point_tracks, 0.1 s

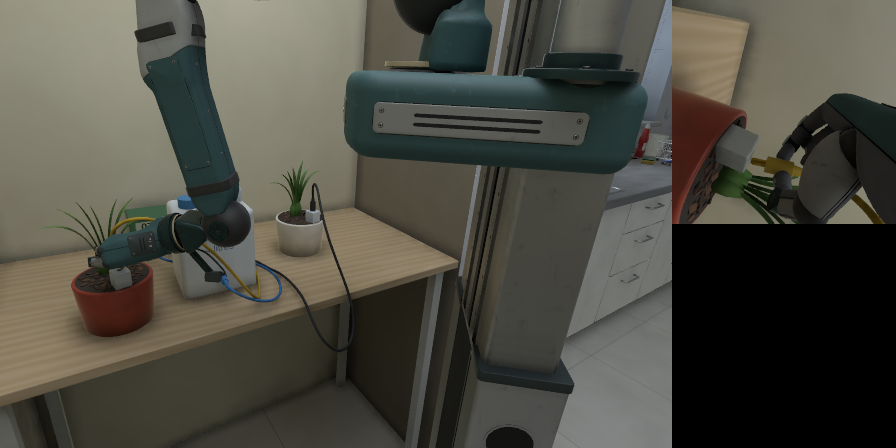R -392 55 694, -69 10 72, -70 17 -70, 3, tips 12 32 108, 19 53 109, 7 45 63. Base. Camera 466, 4 -93 -35
0: (134.2, 250.2, 0.608)
1: (118.9, 252.6, 0.702)
2: (104.8, 255.5, 0.686)
3: (0.012, 0.032, 0.108)
4: (0.019, 0.053, 0.109)
5: (0.007, 0.045, 0.063)
base: (0.000, 0.000, 0.000)

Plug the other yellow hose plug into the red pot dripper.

0: (134.1, 248.6, 0.607)
1: (117.7, 251.3, 0.700)
2: (105.3, 253.8, 0.686)
3: (0.015, 0.042, 0.101)
4: (0.025, 0.030, 0.084)
